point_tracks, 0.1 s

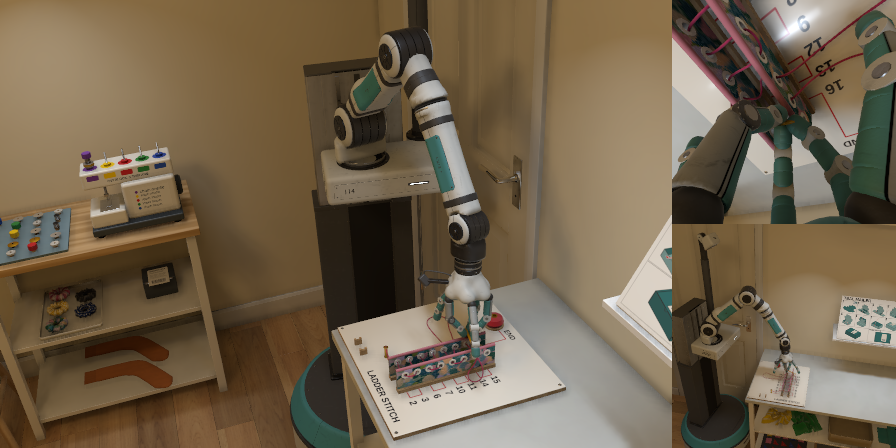R 297 241 1613, 5 94 35, 94 -16 29, 3, tips 0 -8 146, 89 -29 145, 6 8 145, -7 7 145, -89 -29 145. Base. Camera 1095, -9 -87 -48
0: (466.8, 281.5, 1.571)
1: (461.6, 330.6, 1.610)
2: (470.6, 328.5, 1.617)
3: (0.000, -0.008, 0.146)
4: (0.089, -0.029, 0.145)
5: (0.006, 0.008, 0.145)
6: (-0.007, 0.007, 0.145)
7: (-0.089, -0.029, 0.145)
base: (0.000, 0.000, 0.000)

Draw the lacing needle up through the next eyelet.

0: (466.7, 282.9, 1.574)
1: (462.1, 331.7, 1.613)
2: (469.9, 329.9, 1.619)
3: (0.000, -0.002, 0.142)
4: (0.090, -0.030, 0.145)
5: (0.002, 0.003, 0.142)
6: (-0.002, 0.002, 0.141)
